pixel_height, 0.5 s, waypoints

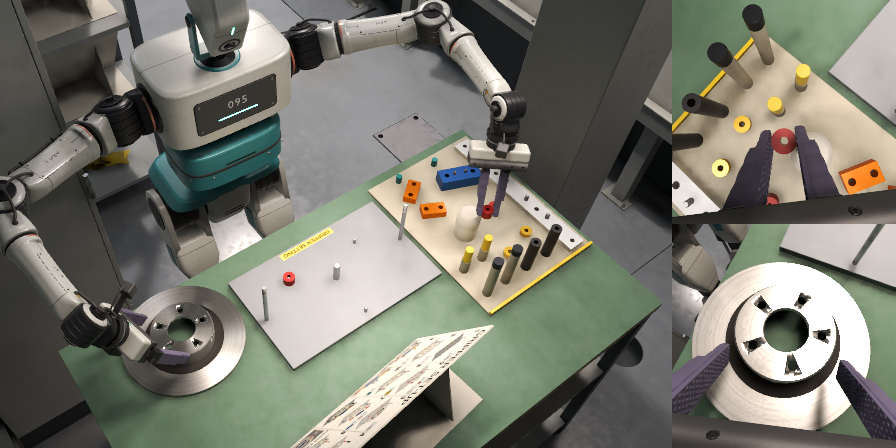R -321 1337 719, 33 87 38, 76 0 -65, 124. L 398 1281 1040, -2 94 -34, -100 0 8, 26. Base. Camera 1414, 3 79 61, 100 -3 0

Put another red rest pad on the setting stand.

R160338077 L423255105500506500474 B500500500
